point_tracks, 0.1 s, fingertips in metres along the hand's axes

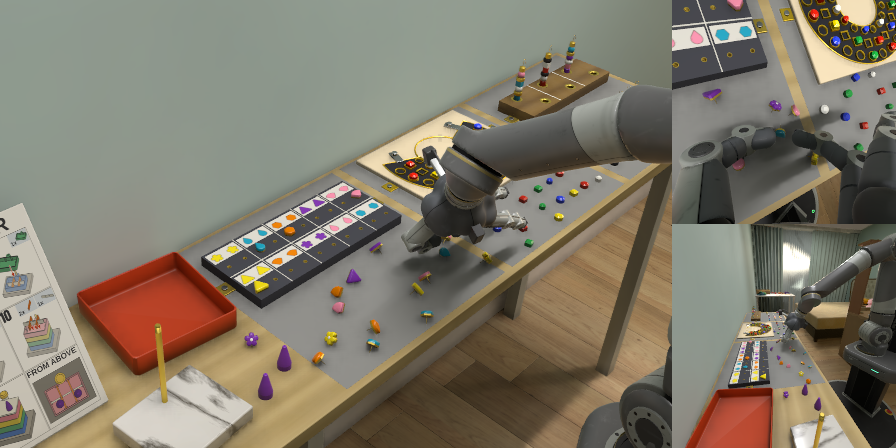R 180 22 1503, -5 39 92, 91 -36 21, 19, tips 0 -22 158, 30 123 159, 0 20 160, -30 124 157. Base. Camera 939, 5 -80 -59
0: (456.6, 206.4, 1.393)
1: (433.6, 240.4, 1.499)
2: (454.4, 231.8, 1.507)
3 thumb: (0.000, -0.022, 0.158)
4 index: (0.030, 0.123, 0.159)
5 middle: (0.000, 0.020, 0.160)
6 ring: (-0.030, 0.124, 0.157)
base: (0.000, 0.000, 0.000)

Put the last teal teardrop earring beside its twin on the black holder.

0: (456.3, 211.0, 1.400)
1: (433.4, 244.6, 1.506)
2: (454.3, 235.9, 1.514)
4 index: (0.030, 0.125, 0.157)
